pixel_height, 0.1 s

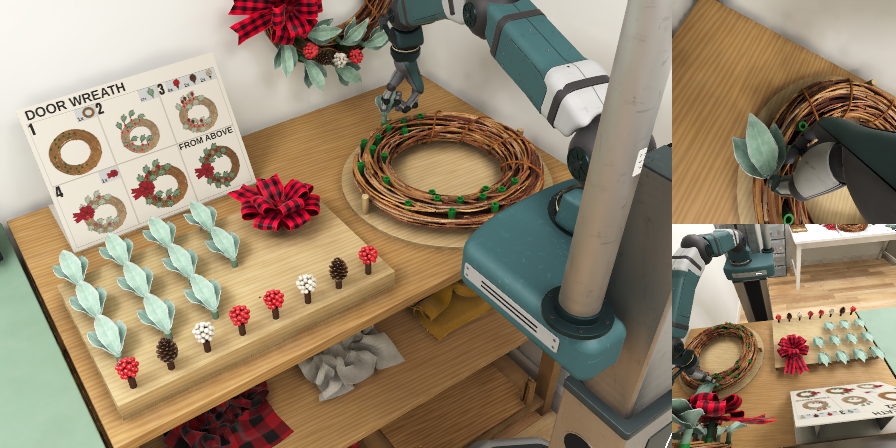R 92 868 1459, -59 80 -11, 79 60 14, 0, tips 16 41 124, 17 70 108, 6 43 74. Base. Camera 940, -2 64 77, 100 3 0

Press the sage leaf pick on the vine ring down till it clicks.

R387107071500499500499t500499500i500500500m500500501 B500500500
